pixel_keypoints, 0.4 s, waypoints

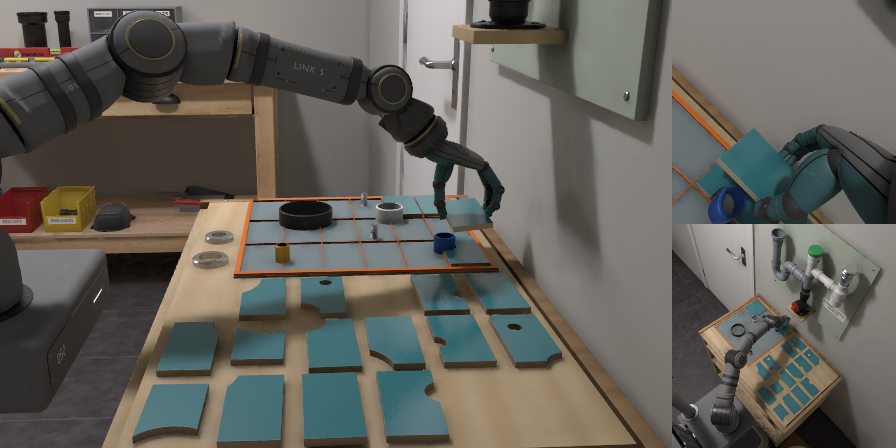R 189 -21 1079, 11 93 35, 99 -12 1, 51, tips 13 6 105, 18 69 105, 3 70 105. Base. Camera 406, 0 -95 -31

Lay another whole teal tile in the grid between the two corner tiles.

R622354507608477507645470507t501518498i500489499m500494499 B500500500
